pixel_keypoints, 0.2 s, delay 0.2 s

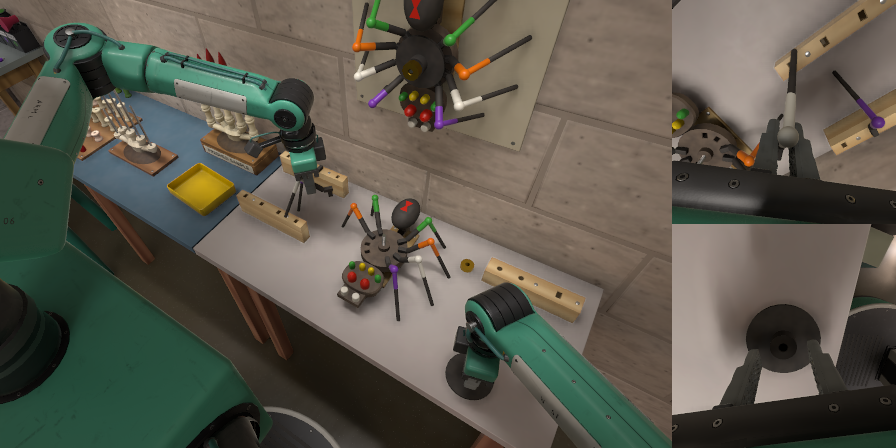R 248 260 747, 8 64 77, -34 74 -58, 48. L -56 -84 902, 11 62 78, -17 -76 63, 11. Base. Camera 801, -8 -64 -76

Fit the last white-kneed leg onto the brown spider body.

R648671500 L494426474502482472501493479 B500500500
